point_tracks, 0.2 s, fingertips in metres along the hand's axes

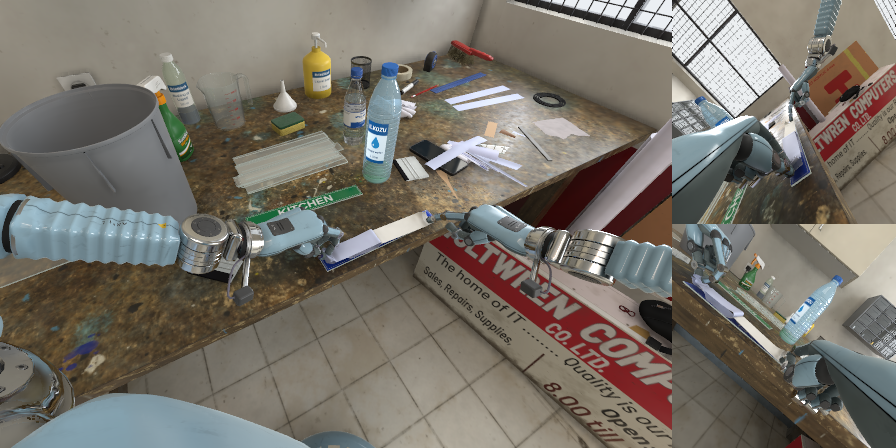R 278 38 661, -9 54 84, -53 -74 42, 0, tips 35 119 86, 32 167 127, 6 62 69, -9 58 63, -21 58 57. L -25 58 605, 19 56 81, -84 52 -17, 0, tips 18 -83 125, 17 -98 127, 7 -73 70, -10 -65 58, -22 -62 51. Head 17 49. Camera 1435, 0 -66 -75
0: (485.3, 209.0, 0.561)
1: (460.9, 243.1, 0.657)
2: (454.6, 236.4, 0.665)
3 thumb: (0.035, 0.119, 0.086)
4 index: (0.032, 0.167, 0.127)
5 middle: (0.006, 0.062, 0.069)
6 ring: (-0.009, 0.058, 0.063)
7 little: (-0.021, 0.058, 0.057)
10: (307.8, 218.1, 0.507)
11: (319.0, 253.8, 0.603)
12: (327.2, 248.6, 0.606)
13 thumb: (0.018, -0.083, 0.125)
14 index: (0.017, -0.098, 0.127)
15 middle: (0.007, -0.073, 0.070)
16 ring: (-0.010, -0.065, 0.058)
17 little: (-0.022, -0.062, 0.051)
head: (0.301, 0.849)

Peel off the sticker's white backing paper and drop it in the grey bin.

0: (484.4, 209.1, 0.562)
1: (460.6, 243.5, 0.658)
2: (454.4, 236.8, 0.666)
4 index: (0.031, 0.164, 0.129)
10: (295.8, 223.6, 0.504)
11: (309.0, 258.7, 0.600)
12: (317.3, 253.4, 0.603)
13 thumb: (0.017, -0.093, 0.121)
14 index: (0.019, -0.087, 0.124)
15 middle: (0.008, -0.072, 0.069)
17 little: (-0.021, -0.062, 0.052)
